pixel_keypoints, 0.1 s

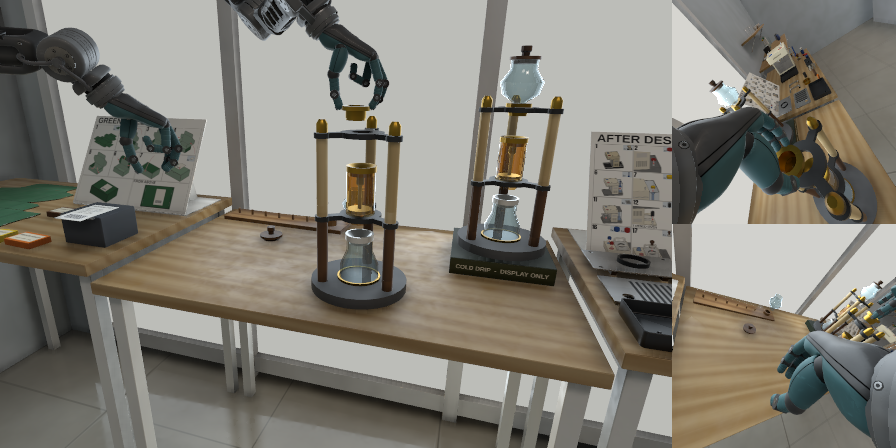R -357 -114 808, 0 95 32, 85 -17 51, 33, tips 15 23 124, 23 71 126, 6 71 126, -10 40 66. L 38 -227 776, 2 95 32, -100 1 3, 47, tips 15 -15 124, 24 -76 125, 6 -76 125, -10 -43 56. Base. Camera 1146, 1 -95 -32

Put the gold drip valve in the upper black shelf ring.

Rt500500500i500500500m500500500r500500499 L525219491512325490539324489t501478496i499511498m500511497r500501501 B500500500
